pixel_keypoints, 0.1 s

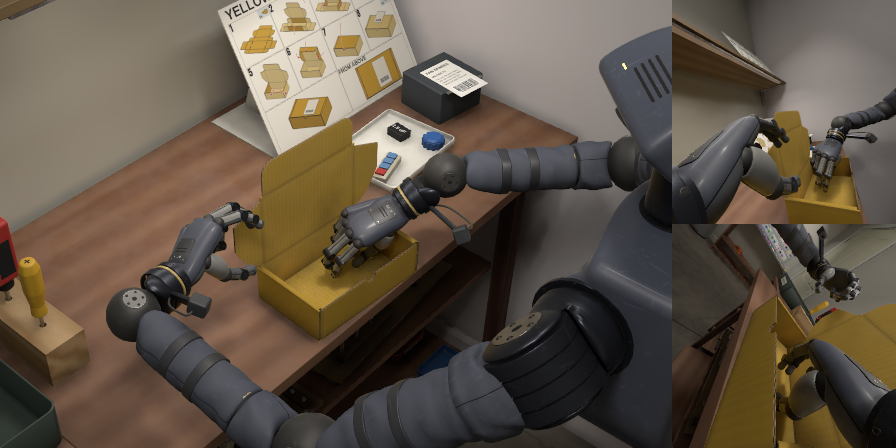R 19 68 1788, -44 63 65, -76 12 -64, 36, tips 13 24 123, 24 74 125, 6 74 125, -10 40 66, -21 39 60. L -126 33 1587, 66 8 75, -6 100 -5, 52, tips 15 -13 124, 24 -80 125, 6 -80 125, -10 -40 66, -21 -39 59. Base. Camera 1227, 1 -76 -64

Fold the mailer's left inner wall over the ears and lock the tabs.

R544501506531564510494575502t514475501i500500500m500500500r500500500l499500500 L344524502411556500406480500t500500500i500500500m500500500r500500500l501500499 B500500500
